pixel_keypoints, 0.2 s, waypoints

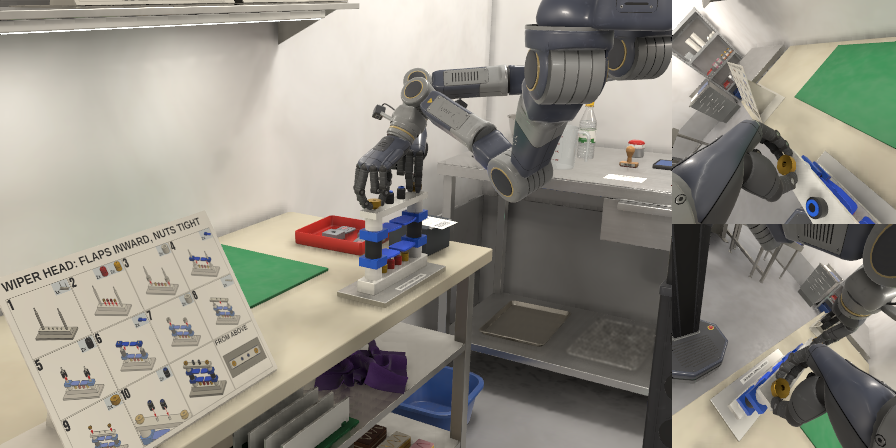R 179 -89 1812, -1 96 28, -23 27 -94, 24, tips 15 26 124, 24 66 125, 6 64 125, -10 40 65, -21 39 59. L 78 -47 1669, 0 96 27, 78 -17 60, 22, tips 16 -27 124, 24 -63 126, 6 -65 125, -10 -40 63, -21 -39 57. Base. Camera 1509, 0 -96 -28

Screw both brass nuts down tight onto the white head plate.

R579361500580438496574441505t501505499i499498499m500496499r500500498l501500498 L537381500542464495530466505t500491498i499506498m499506497r500500497l501499497 B500500500
